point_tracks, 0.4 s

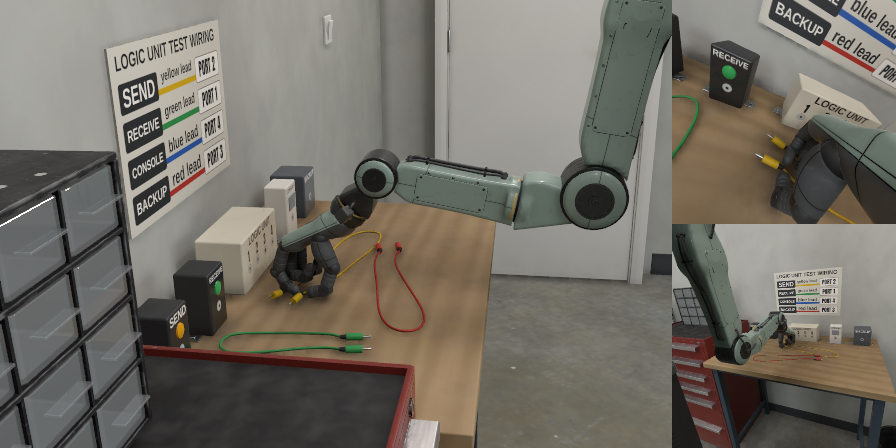R -56 129 1395, -4 98 19, -88 -12 45, 4, tips 22 39 128, 24 73 130, 8 52 90, -13 48 80. Base. Camera 1438, -4 -94 -33
0: (305.2, 229.6, 1.372)
1: (309.0, 297.2, 1.389)
2: (297.1, 295.0, 1.400)
3: (0.022, 0.039, 0.128)
4: (0.024, 0.073, 0.130)
5: (0.008, 0.052, 0.090)
6: (-0.013, 0.048, 0.080)
base: (0.000, 0.000, 0.000)

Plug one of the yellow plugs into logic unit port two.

0: (302.6, 231.5, 1.363)
1: (306.6, 299.6, 1.380)
2: (294.5, 297.3, 1.391)
3: (0.022, 0.040, 0.129)
